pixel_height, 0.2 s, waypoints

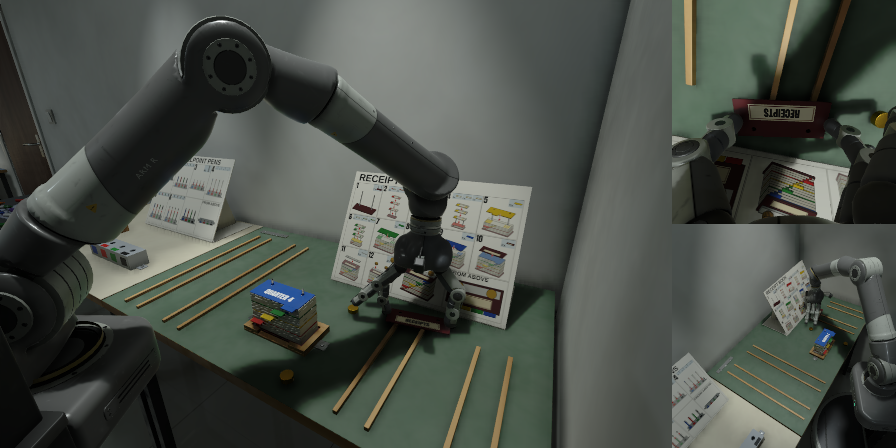R 157 420 590, -5 99 -9, -93 -2 36, 108, tips 0 -67 176, 30 125 157, 0 64 178, -30 116 165. Base. Camera 449, -1 35 94, 100 3 0

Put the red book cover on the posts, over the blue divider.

R416310028500500500490t500505500i500499501m500495500r500509492 B500500500
